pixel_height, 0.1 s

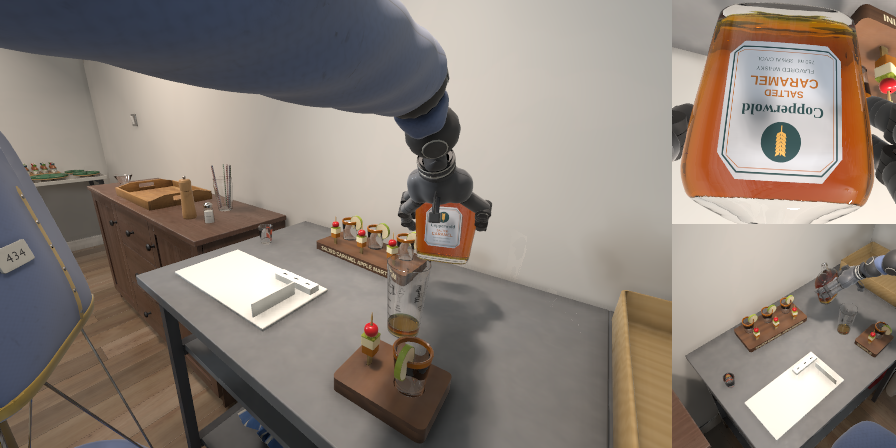R 232 201 624, 35 71 61, -89 6 45, 115, tips 0 -72 177, 15 65 178, -15 67 178. Base. Camera 401, 0 32 95, 100 -1 0

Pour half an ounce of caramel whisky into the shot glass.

R423214203496496501485t500531500i500474500m500475500
